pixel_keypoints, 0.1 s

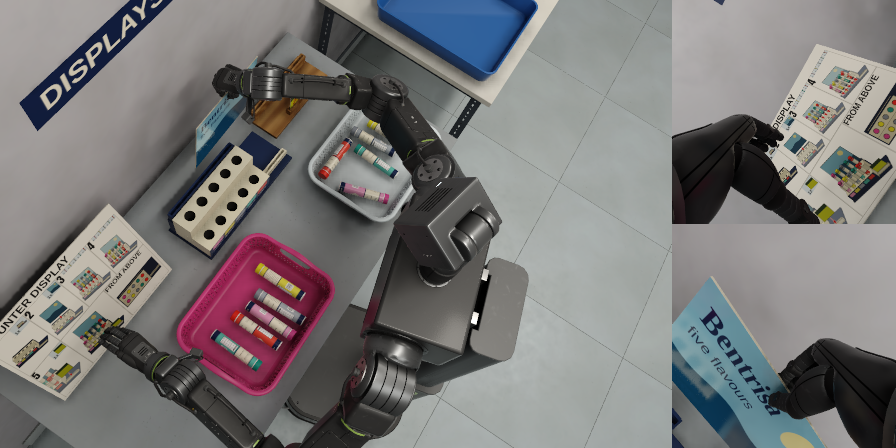R -267 -319 1462, -15 11 98, -89 -46 -9, 0, tips 14 32 105, 20 43 106, 3 42 104, -10 40 103, -23 40 92. L -470 274 1334, -63 20 75, 55 79 25, 81, tips 13 10 103, 18 -89 104, 3 -90 105, -11 -90 102, -24 -88 86. Base. Camera 1641, 14 -35 -93

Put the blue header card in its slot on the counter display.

R372311472378339474371333474t501516493i497489495m500498499r501497498l500500500 L312677500t500500500i500500500m500500500l500500500
